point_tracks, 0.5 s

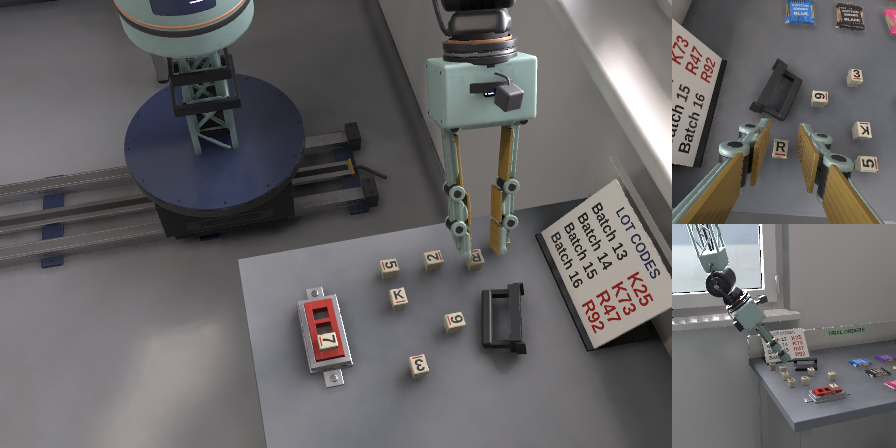R 198 17 905, 8 93 35, -99 13 -9, 35. Camera 836, 1 -56 -83
0: (479.4, 150.4, 0.863)
1: (499.6, 233.2, 0.908)
2: (460.6, 238.3, 0.903)

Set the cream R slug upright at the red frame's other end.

0: (476.6, 160.1, 0.882)
1: (496.6, 240.6, 0.927)
2: (458.5, 245.8, 0.922)
